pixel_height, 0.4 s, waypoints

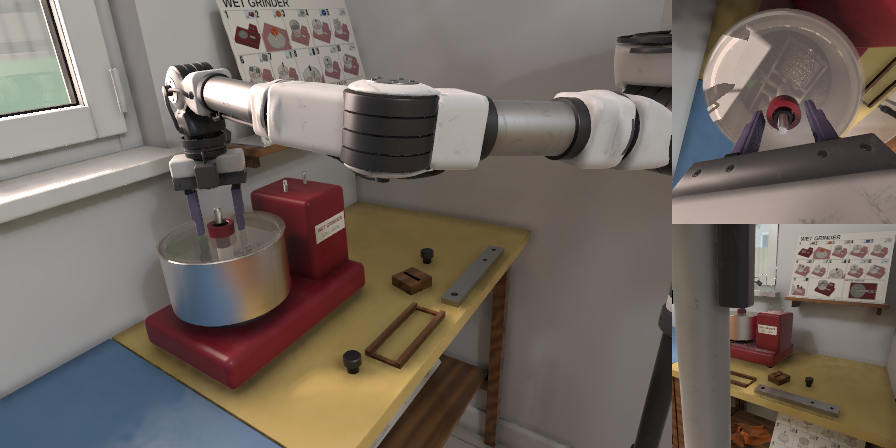R -218 274 699, 0 100 0, 99 0 14, 56. Base. Camera 498, -3 38 92, 100 8 0

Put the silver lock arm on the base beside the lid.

R231194273500505500500 B500500500
